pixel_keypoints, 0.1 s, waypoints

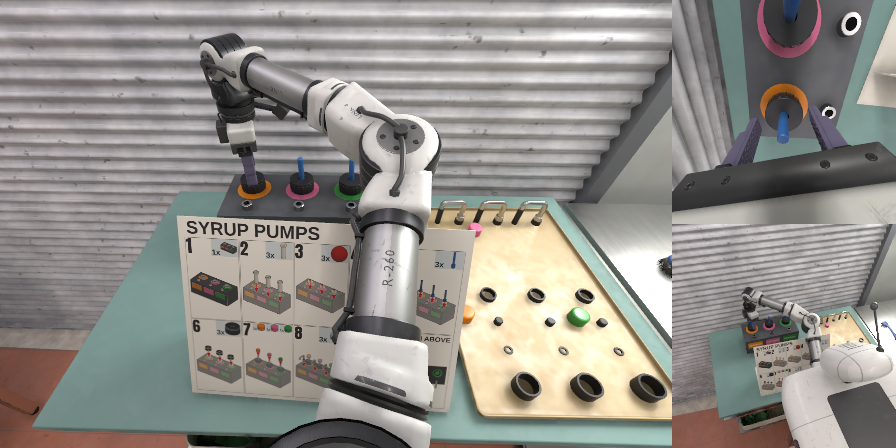R -186 -118 680, 0 72 69, 26 67 -70, 64. Base. Camera 566, 0 -72 -69

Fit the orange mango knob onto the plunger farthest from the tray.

R404308452414379460417410456 B500500500
